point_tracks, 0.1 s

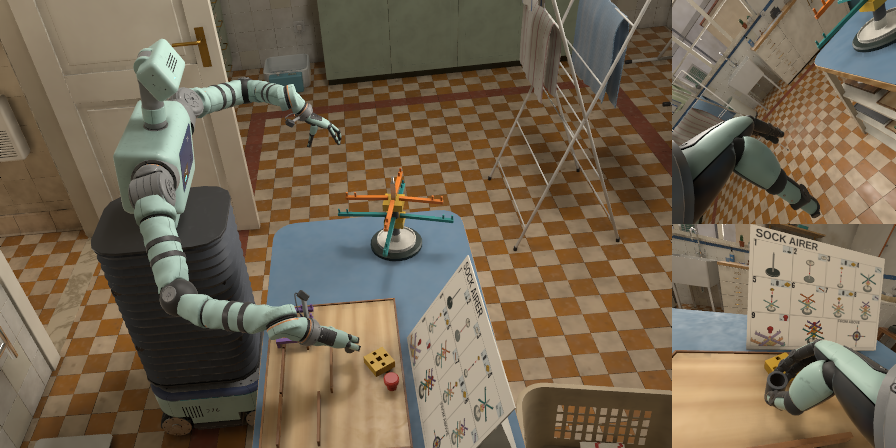R 29 287 1560, 35 32 88, 87 22 -43, 19, tips 12 23 104, 20 55 105, 5 54 105. L -41 -272 2163, 10 78 61, -99 10 3, 81, tips 13 10 103, 18 -89 104, 3 -90 105. Base. Camera 1256, -10 -78 -61
0: (329.1, 332.6, 1.455)
1: (340.1, 338.5, 1.569)
2: (354.1, 343.3, 1.552)
3: (0.012, 0.023, 0.104)
4: (0.020, 0.055, 0.105)
5: (0.005, 0.054, 0.105)
10: (318.7, 110.6, 2.090)
11: (308.1, 143.9, 2.165)
12: (337.7, 140.7, 2.161)
13: (0.013, 0.010, 0.103)
14: (0.018, -0.089, 0.104)
15: (0.003, -0.090, 0.105)
base: (0.000, 0.000, 0.000)

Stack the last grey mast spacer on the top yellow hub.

0: (332.2, 315.8, 1.463)
1: (345.6, 323.8, 1.573)
2: (354.1, 326.5, 1.563)
3: (0.015, 0.042, 0.098)
4: (0.018, 0.045, 0.102)
5: (0.004, 0.045, 0.101)
10: (318.7, 110.5, 2.090)
11: (308.1, 143.8, 2.165)
12: (337.7, 140.7, 2.161)
